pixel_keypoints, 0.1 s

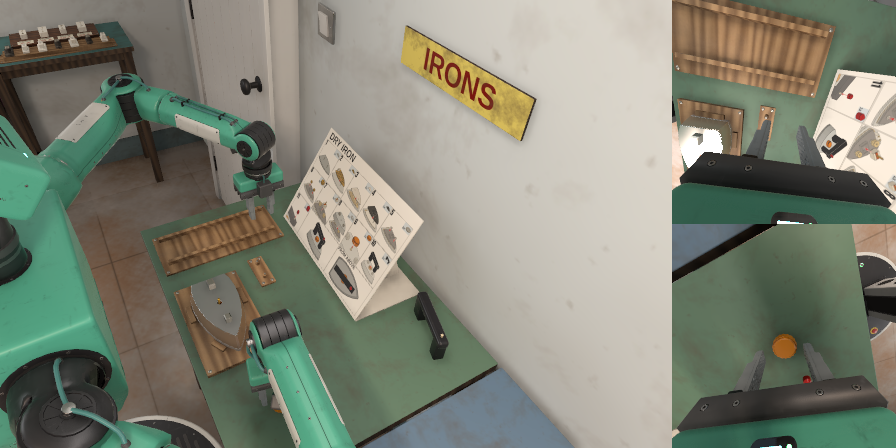R -111 342 968, -3 74 67, -96 17 -23, 56. L -189 -33 1217, -4 74 67, 86 -32 40, 39. Base. Camera 936, 4 -74 -67

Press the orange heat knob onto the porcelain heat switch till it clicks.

R441708509 L422422500 B500500500
